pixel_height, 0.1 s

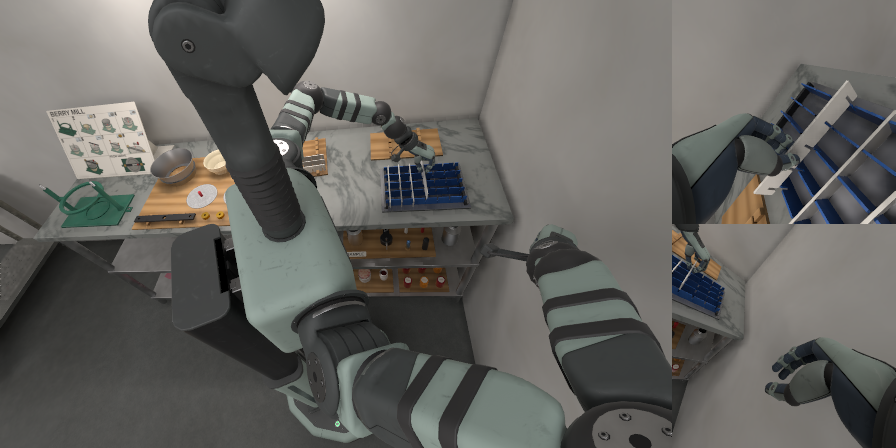R 317 560 293, 11 99 13, 63 -17 75, 14, tips 13 26 105, 20 53 106, 5 52 106, -9 34 55. L 203 787 772, 3 100 -1, -99 4 12, 0, tips 12 -33 105, 20 -46 105, 5 -45 106, -8 -34 53. Base. Camera 862, -11 81 58, 99 13 0

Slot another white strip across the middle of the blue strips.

R535254302500500500501t499500500i500500500m500499500r500500499 L422170069502501500501t500497499i500502499m500502499r500500500 B500500500
